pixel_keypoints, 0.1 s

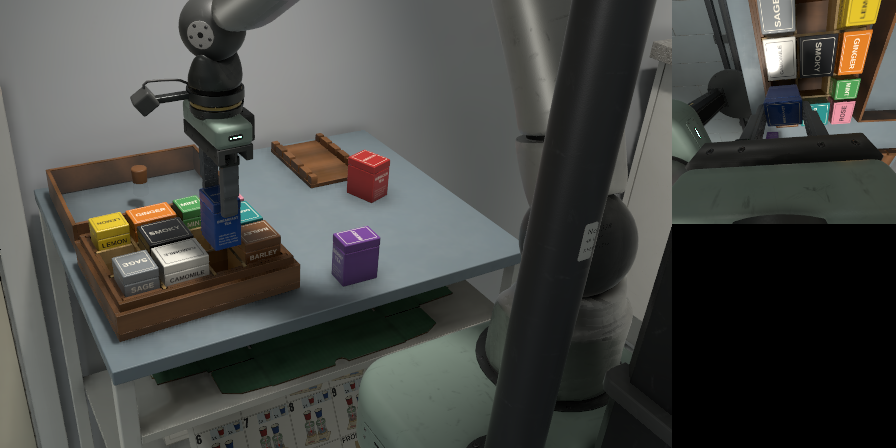R -151 -35 984, -4 86 50, -51 -45 73, 49. Base. Camera 620, 4 -86 -50

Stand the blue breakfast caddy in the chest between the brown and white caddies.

R380352510393493514374463505 B500500500
